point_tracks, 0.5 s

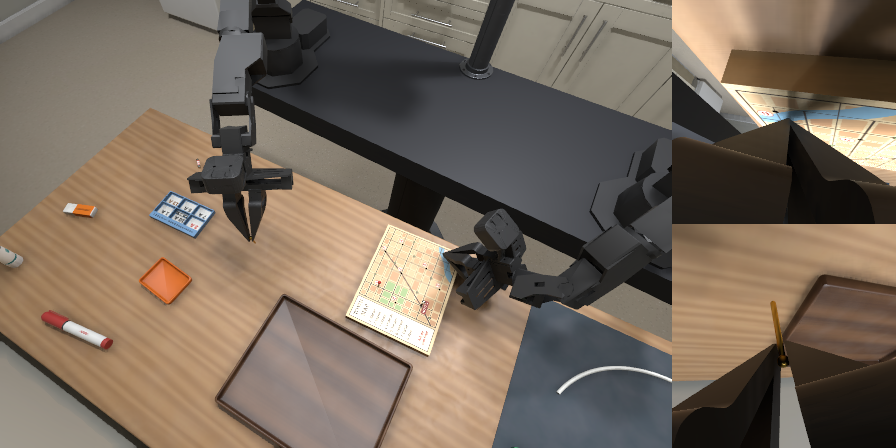R -139 17 563, 3 93 36, 100 -4 2, 4. L 204 57 635, -53 -17 83, -72 61 -34, 0. Camera 610, -1 -50 -87
0: (239.4, 159.8, 0.519)
1: (241.7, 234.1, 0.563)
2: (256.7, 233.4, 0.563)
10: (509.4, 273.0, 0.536)
11: (443.6, 257.8, 0.632)
12: (450.3, 250.8, 0.639)

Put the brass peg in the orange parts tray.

0: (165.6, 175.9, 0.522)
1: (169.3, 244.0, 0.576)
2: (181.0, 245.6, 0.575)
